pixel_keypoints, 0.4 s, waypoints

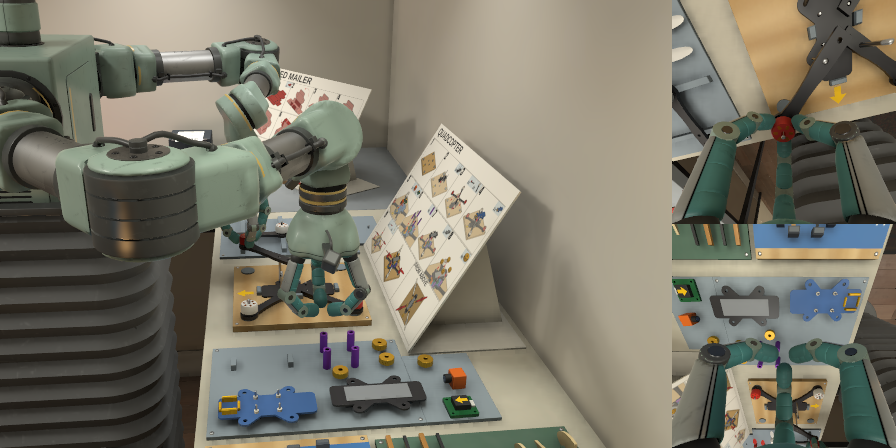R -19 117 913, -1 93 37, -92 -16 35, 14, tips 0 -16 133, 13 7 132, -12 7 133. L -167 25 1278, -1 93 37, 36 35 -87, 21, tips 0 18 146, 17 -10 146, -16 -9 146. Base. Camera 572, 2 -93 -37

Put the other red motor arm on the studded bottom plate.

R486505500495632501476625499t500500500i500500500m500500500 L408436503412531508409523498t500481490i475513484m523513485 B500500500
